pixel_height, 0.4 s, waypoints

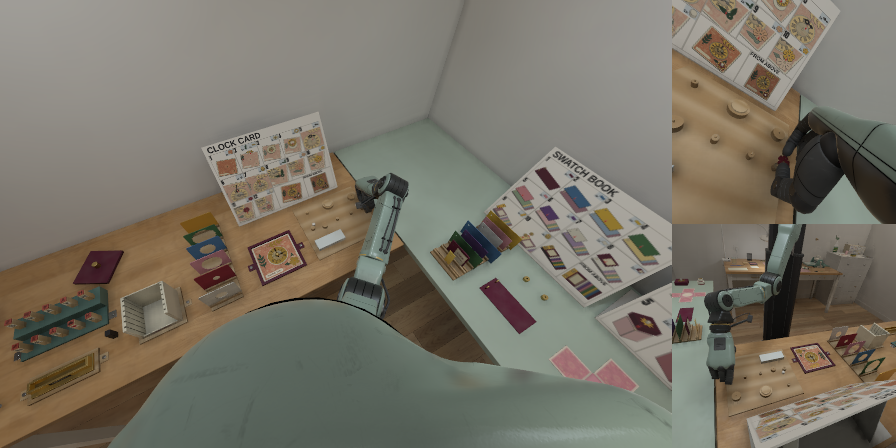R 103 796 627, -1 100 4, -32 -4 95, 5, tips 22 38 128, 24 72 130, 8 52 82, -13 49 73. Base. Camera 832, 0 83 56, 100 0 0

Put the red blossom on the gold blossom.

R348210063537502497498t500503499i500497499m500500499r500501498 B500500500
